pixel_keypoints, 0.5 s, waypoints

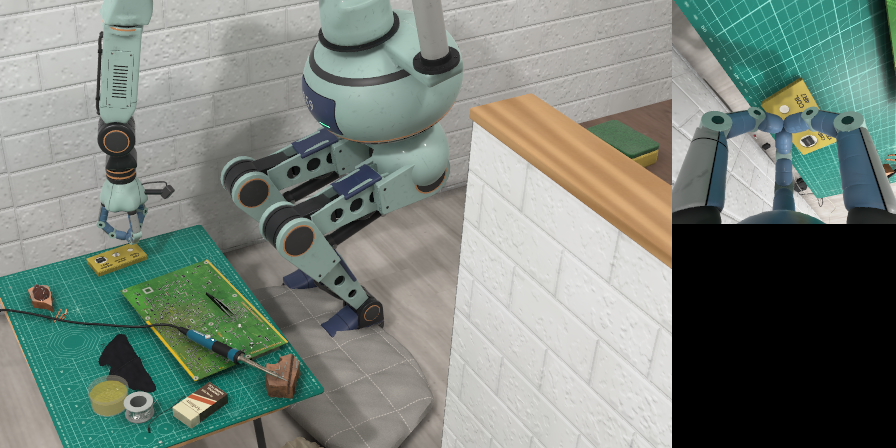R -432 31 2161, -2 83 55, -47 48 -74, 3, tips 0 -10 132, 8 4 132, -8 5 132. Base. Camera 1526, 1 -83 -55

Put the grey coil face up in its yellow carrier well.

R289456503297525502292531504t500503498i495498496m504498497 B500500500
